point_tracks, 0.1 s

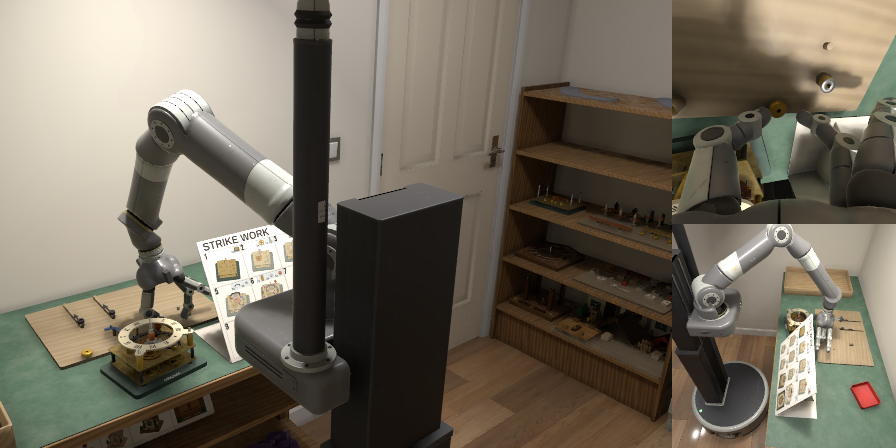R -419 238 1625, 19 89 41, 74 -40 54, 34, tips 0 -30 176, 30 120 161, 0 27 178, -30 122 159. Base. Camera 842, 3 -94 -35
0: (158.9, 275.3, 1.576)
1: (163.6, 320.2, 1.610)
2: (181.9, 310.3, 1.639)
3: (0.000, -0.030, 0.176)
4: (0.030, 0.120, 0.161)
5: (0.000, 0.027, 0.178)
6: (-0.030, 0.122, 0.159)
base: (0.000, 0.000, 0.000)

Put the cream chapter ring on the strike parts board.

0: (156.3, 276.0, 1.572)
1: (161.0, 321.1, 1.606)
2: (179.5, 311.1, 1.635)
3: (0.000, -0.030, 0.175)
4: (0.030, 0.123, 0.158)
5: (0.000, 0.027, 0.177)
6: (-0.030, 0.126, 0.156)
